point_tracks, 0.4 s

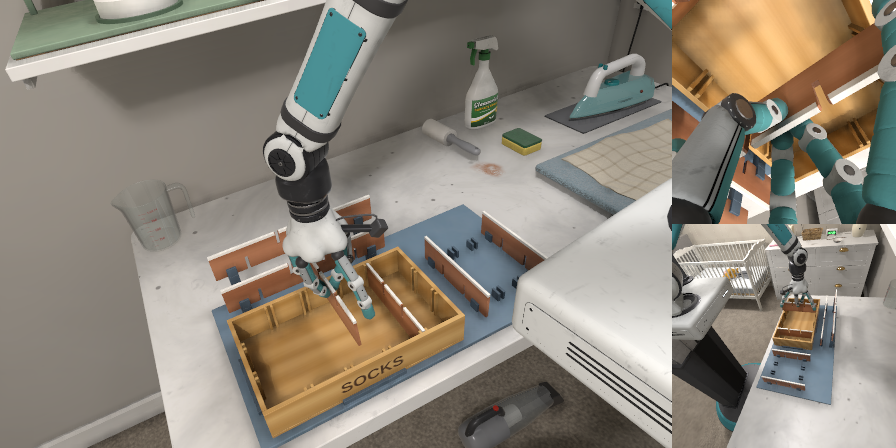R -15 102 775, 15 80 57, -89 36 -27, 1, tips 0 -9 146, 89 -30 145, 5 6 148, -6 6 147, -91 -29 145. Camera 712, -13 -78 -61
0: (312.9, 226.5, 0.707)
1: (331.6, 282.2, 0.778)
2: (320.4, 287.1, 0.773)
3: (0.000, -0.009, 0.146)
4: (0.089, -0.030, 0.145)
5: (0.005, 0.006, 0.148)
6: (-0.006, 0.006, 0.147)
7: (-0.091, -0.029, 0.145)

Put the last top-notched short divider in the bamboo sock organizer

0: (262.9, 251.9, 0.690)
1: (290.8, 305.3, 0.762)
2: (270.8, 314.1, 0.753)
3: (0.000, 0.014, 0.129)
4: (0.089, -0.029, 0.145)
5: (-0.011, -0.018, 0.128)
6: (0.008, -0.010, 0.132)
7: (-0.090, -0.029, 0.145)
